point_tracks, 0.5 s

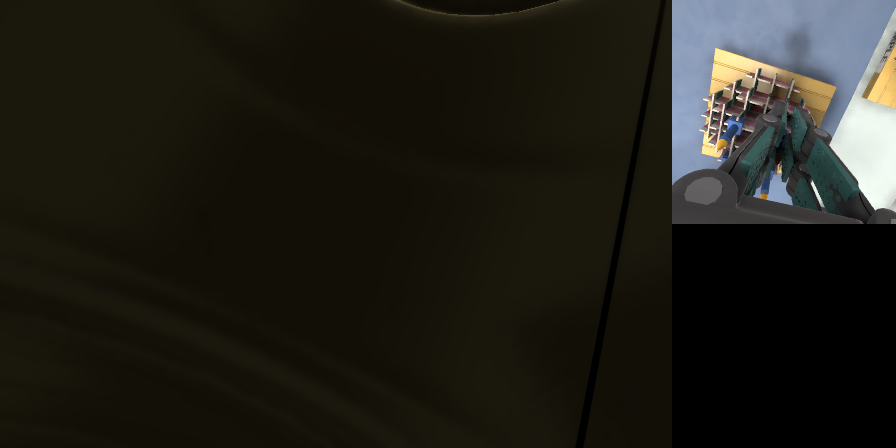R -65 -77 671, -6 85 52, 72 -33 62, 7. Camera 1229, 6 -85 -53
0: (303.6, 126.5, 0.608)
1: (297.8, 187.2, 0.663)
2: (308.2, 183.7, 0.680)

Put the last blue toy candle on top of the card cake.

0: (303.9, 127.2, 0.609)
1: (295.2, 188.8, 0.659)
2: (311.2, 183.3, 0.685)
